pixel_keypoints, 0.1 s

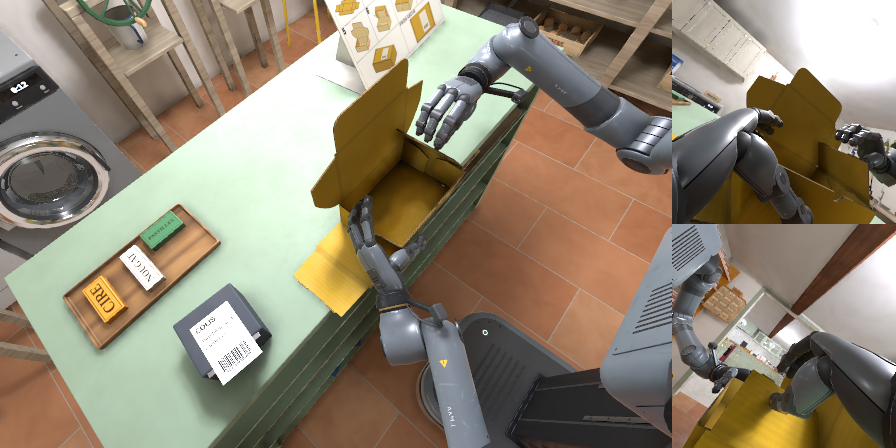R 194 -160 638, -47 85 24, -45 0 -89, 33, tips 17 22 123, 26 71 125, 6 71 124, -15 72 121. L 111 -6 648, 39 -79 47, 85 51 15, 96, tips 17 21 117, 30 -114 119, 6 -115 120, -19 -116 116. Base. Camera 646, -8 -48 -87

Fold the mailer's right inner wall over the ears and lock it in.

R633295524601385518596377527t500500500i500500500r500500500 L534576515579518509531476519t500501500i499500500m500500500r501509503
